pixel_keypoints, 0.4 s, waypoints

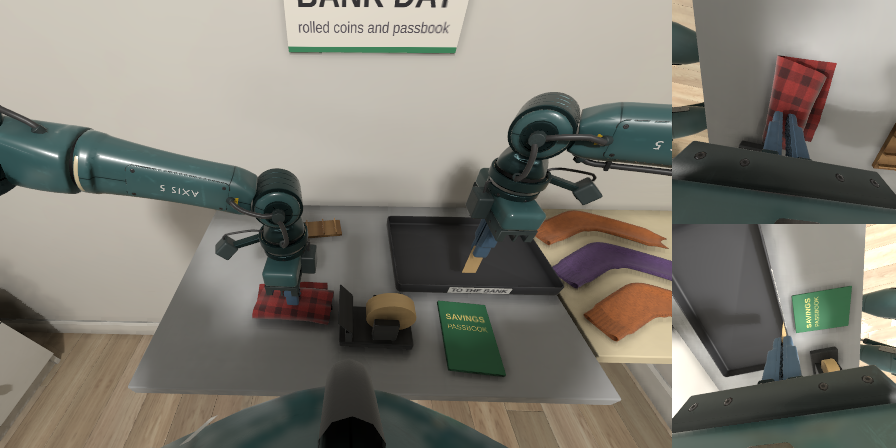R 239 40 467, 0 73 69, -4 68 -73, 1. L -76 126 503, 0 77 64, 6 -64 76, 6. Base. Camera 1267, 0 -73 -69

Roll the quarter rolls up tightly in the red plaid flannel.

R673446500640529497644540504 L451532540461588544457609539 B500500500
